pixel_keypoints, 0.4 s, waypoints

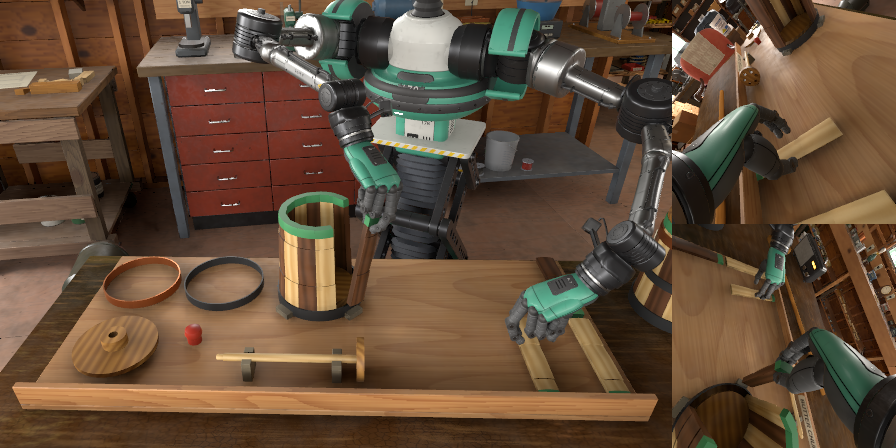R 65 -6 891, -15 88 46, 70 42 -58, 10, tips 15 35 125, 21 59 127, 4 60 127, -10 40 66, -22 39 60. L 346 191 876, 0 86 51, 100 2 -3, 40, tips 15 -20 124, 24 -74 126, 6 -74 126, -10 -41 66, -21 -39 60. Base. Camera 1440, -1 -86 -52

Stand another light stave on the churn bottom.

R550397500532489497541497503t499510497i500495499m500494498r500500500l500500501 L711585504714667503679666504t500500500i500500500m500500500r500500500l500500500 B500500500
